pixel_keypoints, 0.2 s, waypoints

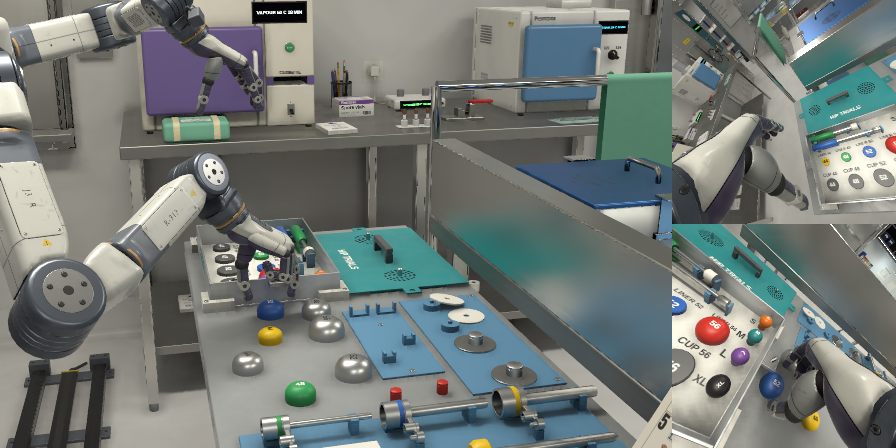R -107 109 1317, 1 96 29, 97 -7 22, 35, tips 15 12 124, 15 81 125, 6 44 74, -10 40 66, -21 39 59. L -202 -225 1552, 1 96 29, -88 14 -45, 96, tips 15 12 123, 21 -106 124, 4 -106 125, -13 -107 122, -28 -104 102. Base. Camera 526, -1 -96 -29

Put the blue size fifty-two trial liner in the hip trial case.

R432509505416616504452611505t500502500i500500500m500499500r500500499l500499499 L391227500 B500500500
